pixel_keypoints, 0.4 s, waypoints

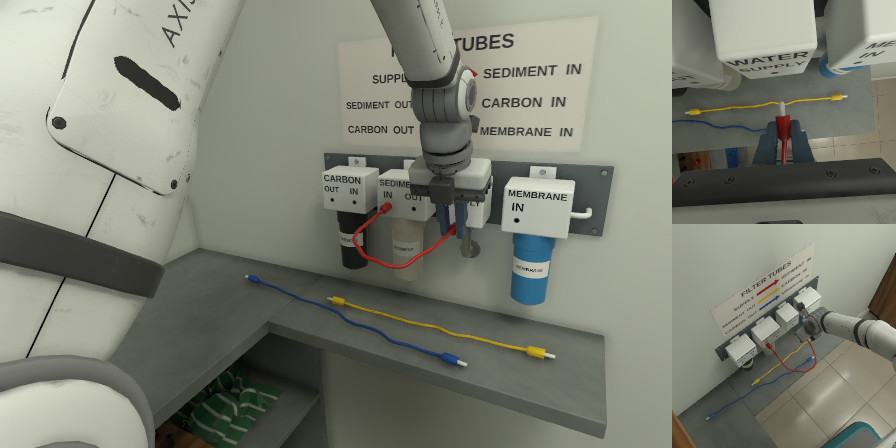R 191 7 675, 22 79 57, 85 13 -51, 15. Camera 483, -6 -93 -35

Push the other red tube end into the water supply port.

R613401523611494517623496529
